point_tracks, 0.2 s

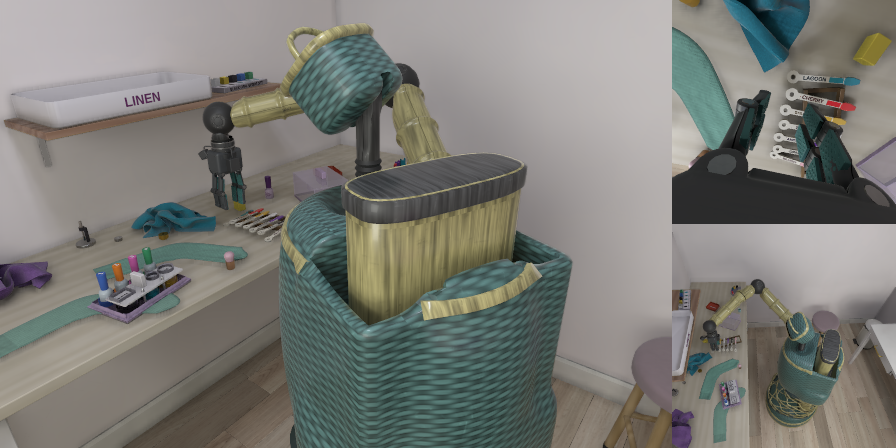R -302 -71 1393, 3 91 41, 70 -31 65, 46. Base. Camera 597, -4 -91 -42
0: (223.8, 157.6, 1.344)
1: (219.3, 201.6, 1.372)
2: (238.5, 195.1, 1.414)
base: (0.000, 0.000, 0.000)

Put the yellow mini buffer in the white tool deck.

0: (233.8, 155.8, 1.389)
1: (229.1, 198.2, 1.419)
2: (247.9, 192.0, 1.460)
